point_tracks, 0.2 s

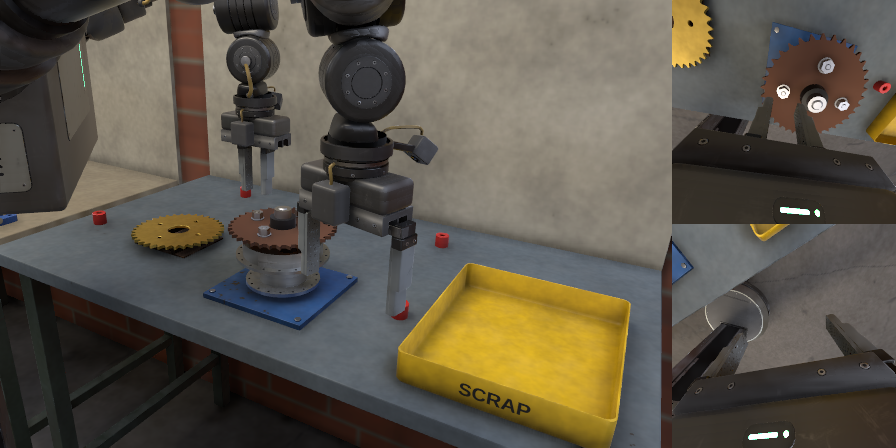R 15 60 576, -3 93 36, 73 27 -63, 110. L -136 -67 940, -3 93 36, 87 20 -46, 31. Base. Camera 471, 3 -93 -36
0: (354.5, 169.9, 0.532)
1: (306.4, 260.6, 0.616)
2: (398.7, 302.5, 0.535)
10: (254.3, 114.0, 0.897)
11: (267.8, 186.7, 0.928)
12: (244.0, 181.6, 0.951)
base: (0.000, 0.000, 0.000)

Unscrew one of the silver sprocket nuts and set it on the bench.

0: (354.7, 170.2, 0.532)
1: (306.5, 260.9, 0.616)
2: (399.0, 302.9, 0.534)
10: (253.6, 115.1, 0.899)
11: (267.5, 187.4, 0.932)
12: (243.6, 182.3, 0.954)
